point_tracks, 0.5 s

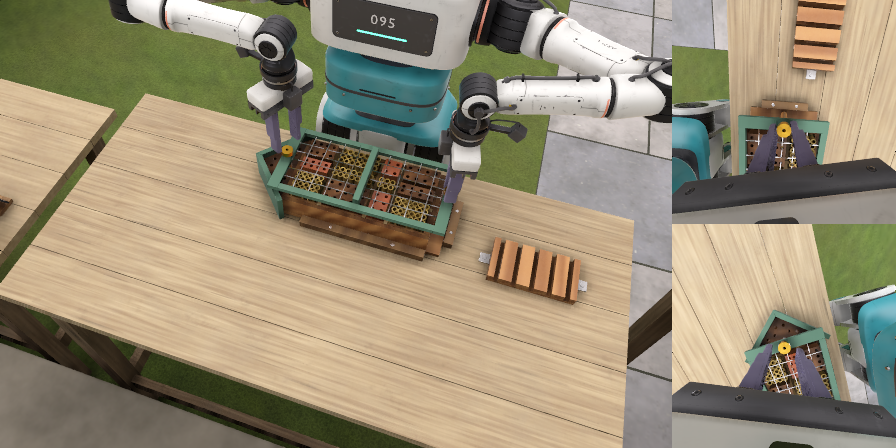R -107 -180 1185, -1 56 83, 71 -58 39, 43. L 236 -69 1143, -1 56 83, -10 83 -56, 25. Base. Camera 1029, 1 -56 -83
0: (280.7, 96.3, 1.085)
1: (273.8, 146.1, 1.172)
2: (295.8, 130.7, 1.197)
10: (461.1, 150.5, 1.043)
11: (449.7, 198.1, 1.130)
12: (449.5, 180.9, 1.155)
base: (0.000, 0.000, 0.000)

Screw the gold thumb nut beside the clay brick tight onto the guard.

10: (460.5, 152.4, 1.047)
11: (449.2, 197.6, 1.137)
12: (449.0, 184.4, 1.156)
